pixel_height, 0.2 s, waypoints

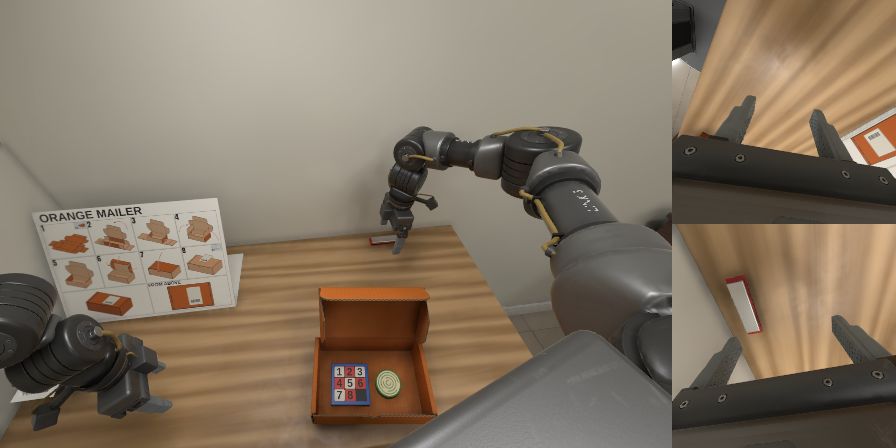R 160 595 573, -8 100 0, 17 1 -99, 110. L -328 576 165, 15 98 9, -54 1 84, 67. Base. Head -25 44. Camera 695, 0 69 72, 100 0 0

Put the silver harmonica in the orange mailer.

R388237075501504491500 L159385118500500500500 B500500500 E503500
